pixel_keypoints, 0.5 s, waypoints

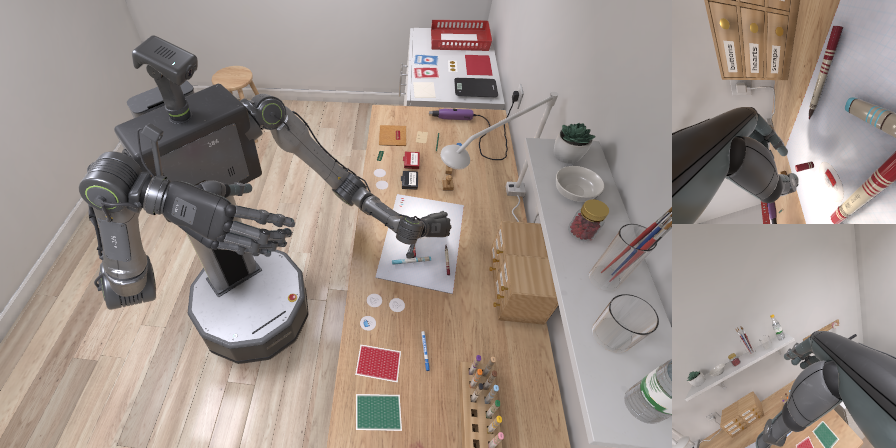R -128 -32 767, 70 -4 71, 62 52 -58, 114, tips 18 -13 147, 25 124 148, 5 125 149, -15 125 145, -33 123 122. L 376 5 1642, 9 -18 98, -100 -4 9, 18, tips 18 -31 148, 18 -81 149, 8 -52 88, -11 -47 78, -25 -46 71. Camera 2102, -5 -64 -77

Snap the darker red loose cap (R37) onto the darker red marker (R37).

R366473500409446500449502500 L600509528593499526600500526t500500500i500500500m500500500r500500500l500500500
